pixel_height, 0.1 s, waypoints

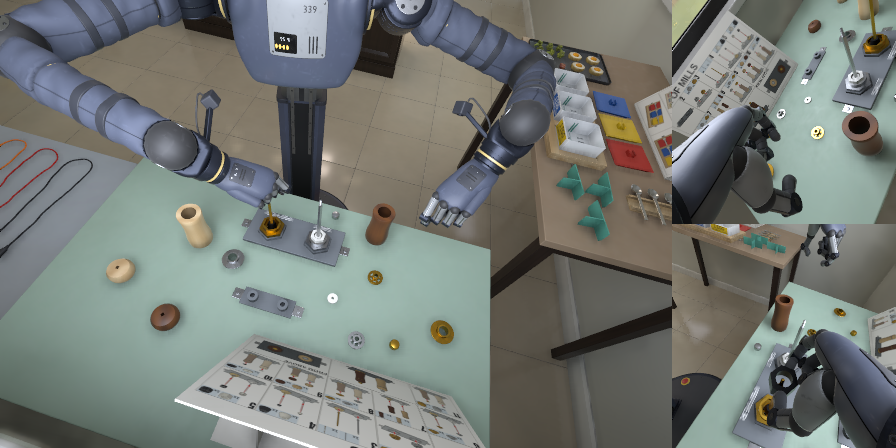R -99 540 442, 9 91 40, 97 1 -24, 17, tips 17 24 107, 17 67 108, 6 45 63, -10 42 56, -22 42 51. L 251 519 378, 0 100 1, 76 0 65, 30, tips 15 -16 107, 16 -77 108, 6 -44 74, -10 -40 66, -21 -39 59. Base. Camera 711, 7 83 55, 100 -9 0

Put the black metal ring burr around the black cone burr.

R267191157499504500485t499507497i501491496m500499501r500501500l501500501 L436215192500500500501t500500500i500500500m500500500r500500500l500500500 B500500500
